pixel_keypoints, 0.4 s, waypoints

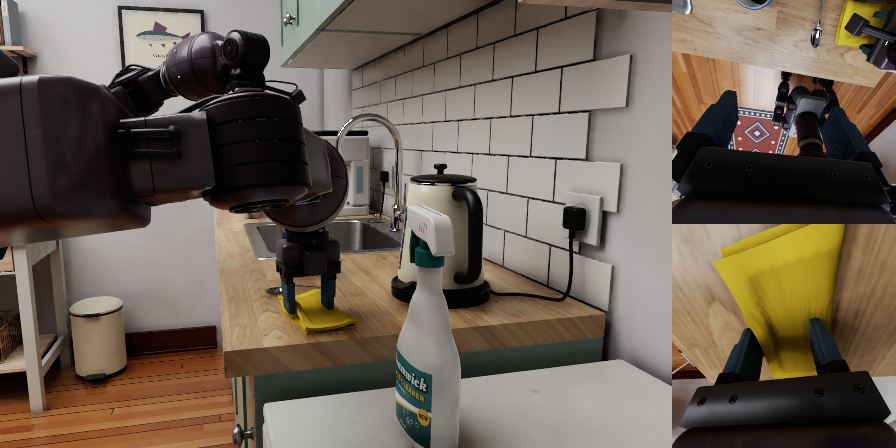R -45 128 843, 0 99 16, 94 -6 34, 54. L -166 -149 981, 1 99 17, 24 16 -96, 94. Camera 1200, 0 -99 -17

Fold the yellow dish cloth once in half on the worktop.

R453486484432599483476592484 L411286500
